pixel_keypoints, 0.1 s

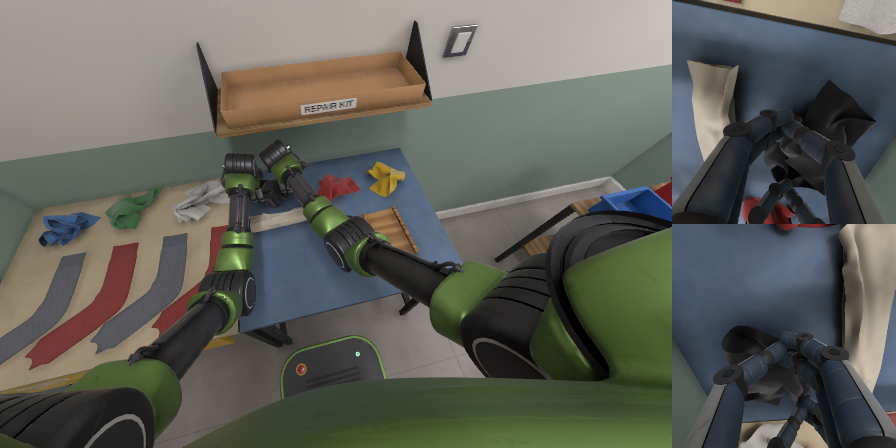R -187 -135 924, 0 52 85, 20 84 -51, 0, tips 0 -5 145, 12 4 147, -12 -2 145. L -286 -99 903, 0 53 85, -30 -81 50, 0, tips 0 5 144, 12 1 145, -12 -6 148. Base. Camera 1549, 0 -52 -85

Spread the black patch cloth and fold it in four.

R446411471451438480453448476t500521488i500480490m500488493 L412423470421453477422459478t500481489i500513493m500520490 B500500500
